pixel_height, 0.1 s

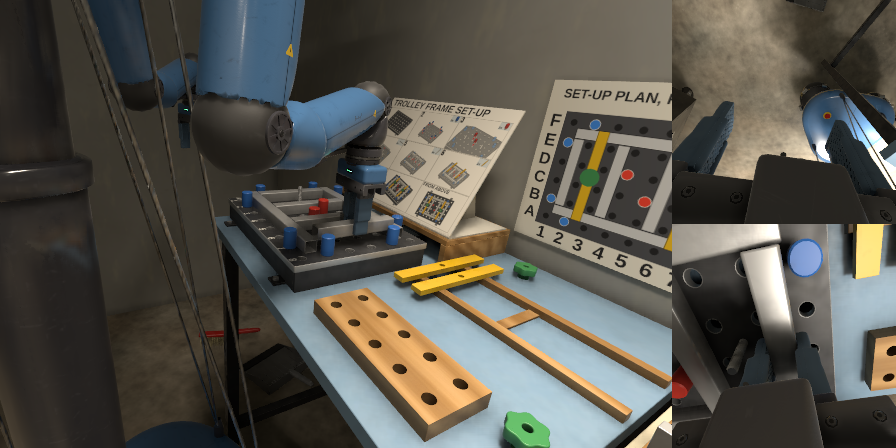R 59 241 663, 0 100 0, 51 0 -86, 25. L -409 199 1121, 0 100 0, 82 0 -58, 94. Base. Camera 331, 3 34 94, 100 -9 0

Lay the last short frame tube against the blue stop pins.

R354227084500500500489 L195146132 B500500500
